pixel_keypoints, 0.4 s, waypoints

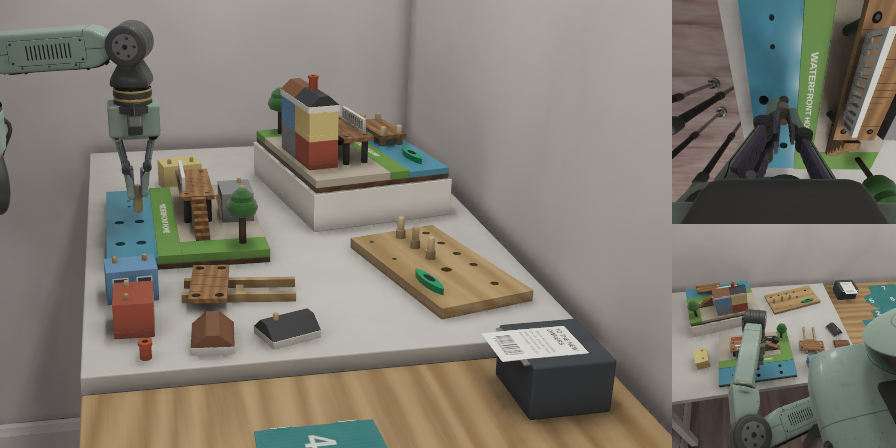R -340 -65 1728, -2 94 35, 98 -6 20, 9. Base. Camera 645, 2 -93 -36

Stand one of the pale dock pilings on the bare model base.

R298349502296451502310449502 B500500500
